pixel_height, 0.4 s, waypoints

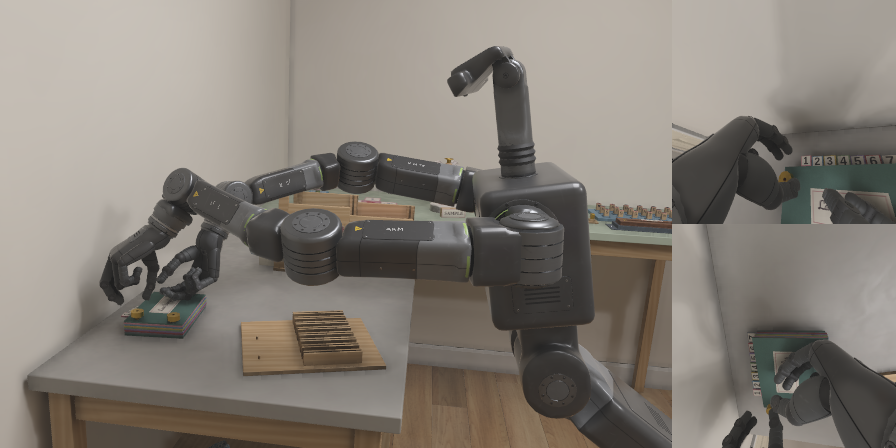R -323 409 1139, -66 32 -68, 23 95 23, 13, tips 15 33 124, 23 61 125, 6 61 125, -10 40 66, -21 39 60. L -366 407 1071, 0 100 0, 92 0 40, 32, tips 15 -23 124, 24 -70 125, 6 -70 125, -10 -40 66, -21 -39 60. Base. Camera 477, 1 23 97, 100 -4 0

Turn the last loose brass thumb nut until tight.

R165290053499499501508t500500500i500500500m501516502r500500500l500499500 L133303050500500500493t500494499i499504500m500502499r500500500l500500500 B500500500
